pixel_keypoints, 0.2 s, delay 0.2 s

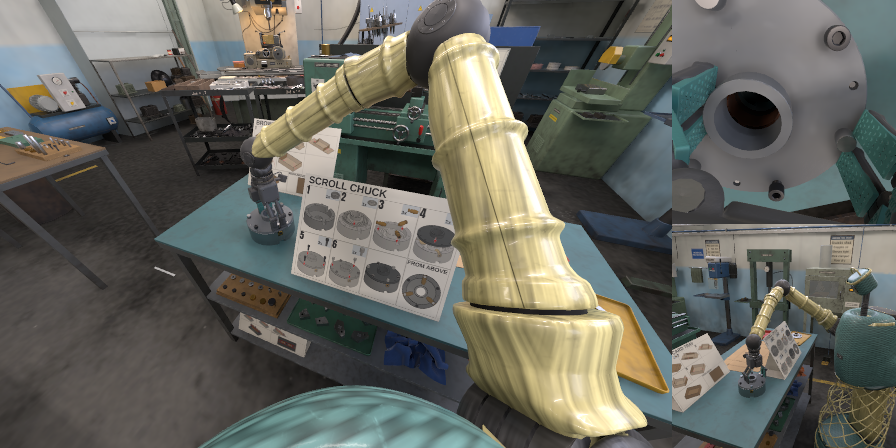R -219 -20 770, 0 77 64, 58 53 -62, 100. Base. Head -20 40. Camera 554, 0 -76 -64

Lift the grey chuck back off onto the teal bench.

R428442492429475489442500497 B500500500
